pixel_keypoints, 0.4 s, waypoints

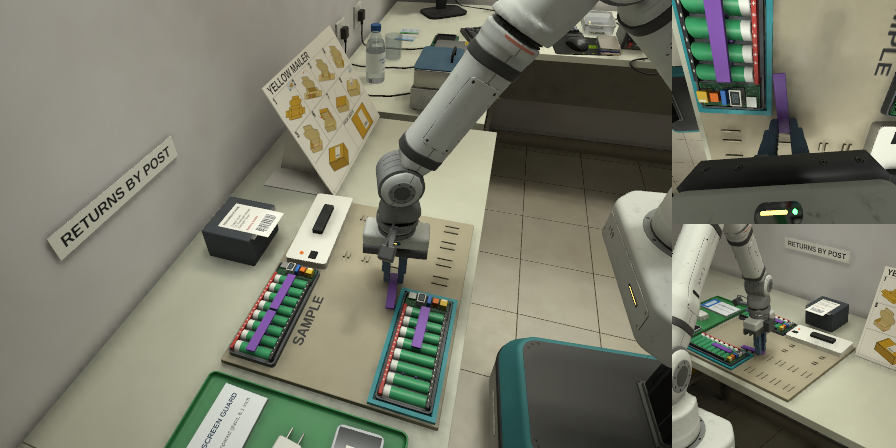R 109 96 822, 5 75 66, -98 -10 18, 15. Base. Camera 1408, -5 -75 -66

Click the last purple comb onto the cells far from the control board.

R560495480565569482549567481
